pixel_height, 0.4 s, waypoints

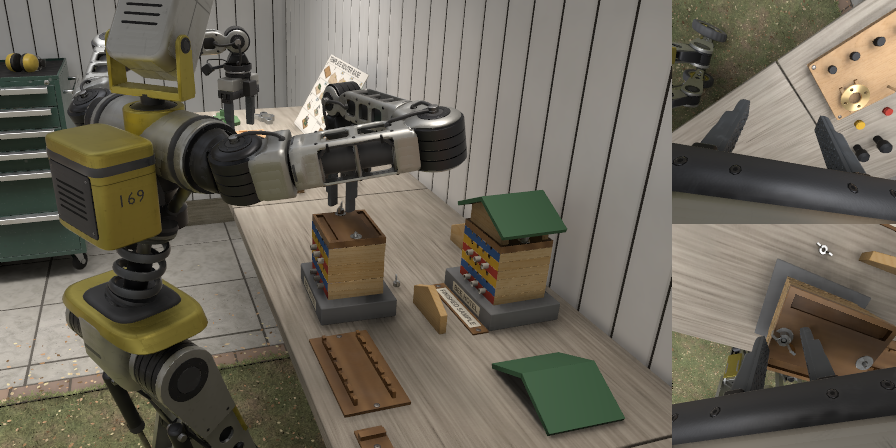R 18 479 1177, 0 100 0, 75 0 -67, 36. L -239 434 1597, 0 100 0, 48 0 88, 74. Base. Camera 666, 1 41 91, 100 -1 0

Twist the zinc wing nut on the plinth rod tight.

R340202187500500500495 L240122232 B500500500
